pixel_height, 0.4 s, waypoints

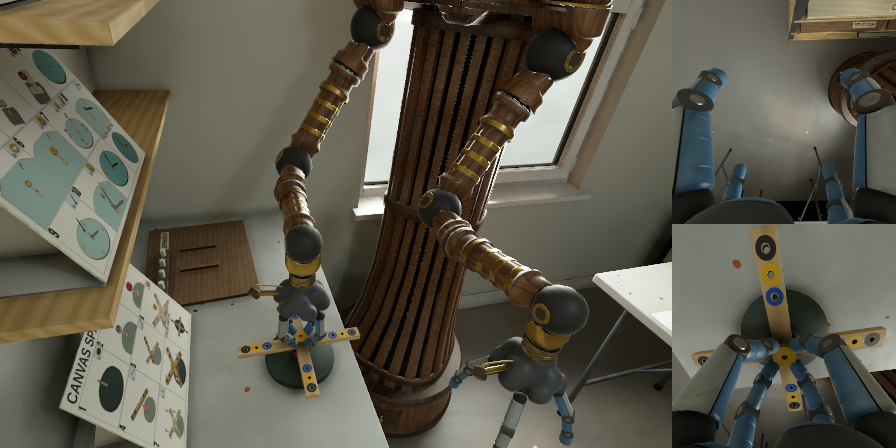R -36 774 670, 0 100 0, 63 0 78, 30, tips 0 -24 180, 26 0 180, 1 26 180, -25 0 180. L 403 731 468, 0 100 0, -86 0 52, 195, tips 0 110 179, 110 0 179, 0 -110 179, -110 0 179. Base. Camera 869, 4 55 84, 100 -7 0

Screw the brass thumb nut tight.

R300334095500591500483t500511493i485501491m499485491r516499491 L507407137500500500500 B500499500
